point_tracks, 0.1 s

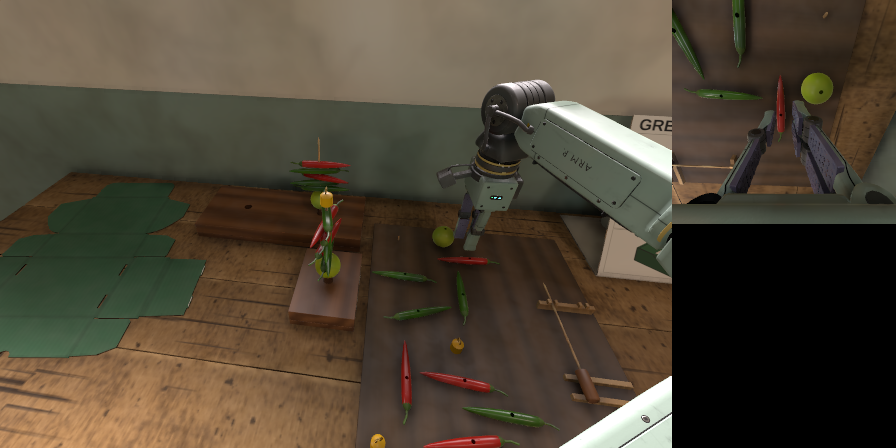R 252 23 622, 0 76 65, 8 -65 75, 21. Base. Camera 1357, 0 -76 -65
0: (487.9, 181.8, 0.543)
1: (470.8, 242.7, 0.606)
2: (466.0, 227.9, 0.637)
base: (0.000, 0.000, 0.000)

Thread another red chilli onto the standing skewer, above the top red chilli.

0: (493.1, 191.5, 0.550)
1: (475.8, 250.8, 0.613)
2: (470.8, 235.8, 0.644)
